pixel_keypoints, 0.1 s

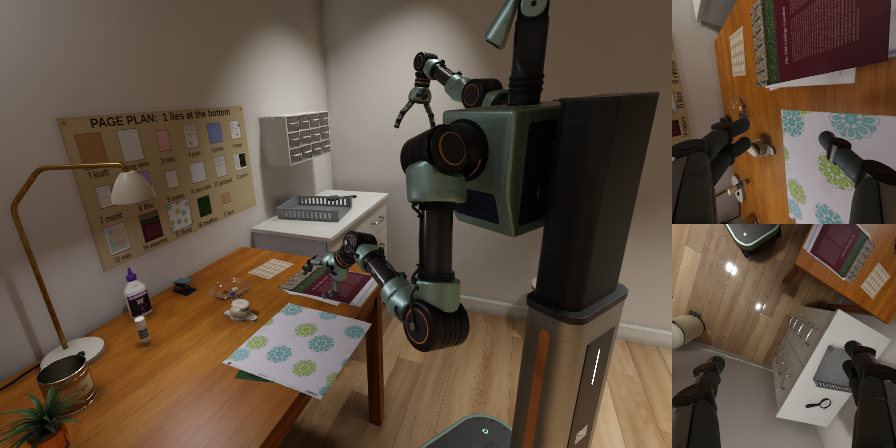R 319 -395 1435, -10 93 35, -99 -7 -8, 126, tips 0 -75 146, 12 74 147, -12 74 147. L -59 179 1099, -52 53 67, 59 79 -17, 75, tips 0 47 146, 12 -45 147, -12 -45 147. Base. Camera 640, -6 -94 -33

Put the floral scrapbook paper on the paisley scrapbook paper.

R583306500595355500560350500 L509570453498620451476577453t500499500i500499500m500499500 B500500500
